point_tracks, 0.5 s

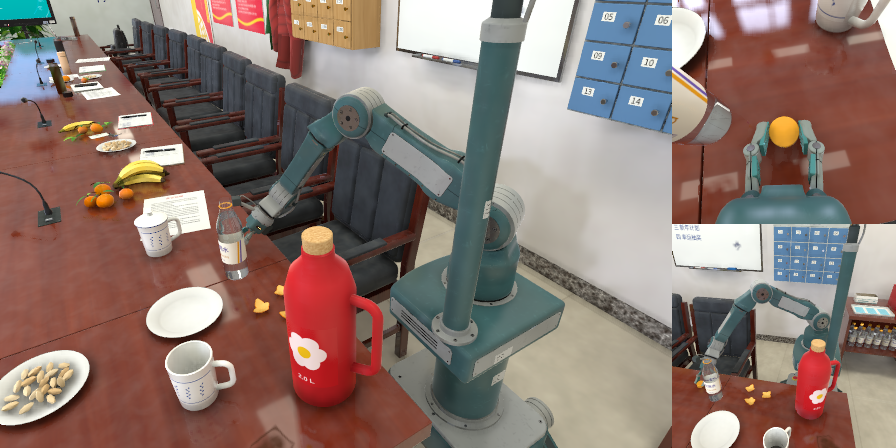R -286 57 1217, -69 72 9, -38 -47 80, 31. Base. Camera 694, -2 -86 -51
0: (264.1, 212.8, 1.206)
1: (237.7, 247.2, 1.196)
2: (234.1, 238.2, 1.237)
base: (0.000, 0.000, 0.000)

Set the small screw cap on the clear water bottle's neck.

0: (270.5, 179.4, 1.150)
1: (242.3, 214.4, 1.145)
2: (239.3, 207.5, 1.178)
